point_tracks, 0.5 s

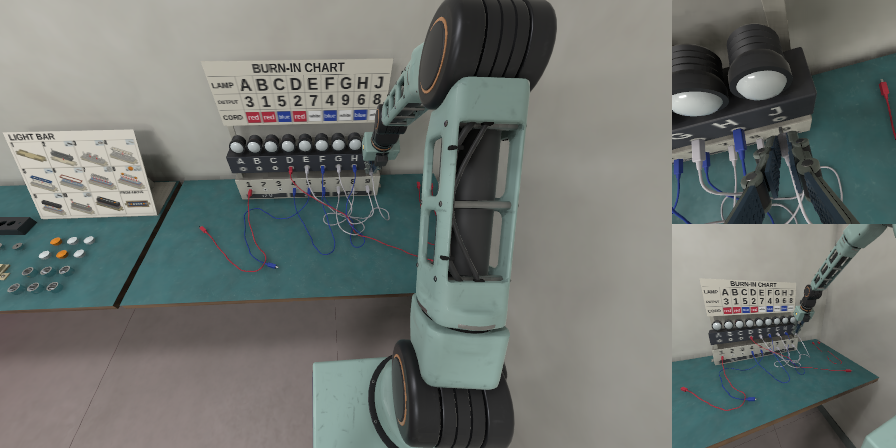R 122 -191 862, -3 19 98, 100 -4 3, 11. Camera 708, 0 -64 -77
0: (377.3, 150.6, 0.744)
1: (366.1, 167.2, 0.861)
2: (375.1, 166.9, 0.862)

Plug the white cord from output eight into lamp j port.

0: (376.9, 148.4, 0.751)
1: (366.7, 165.0, 0.869)
2: (374.0, 164.8, 0.870)
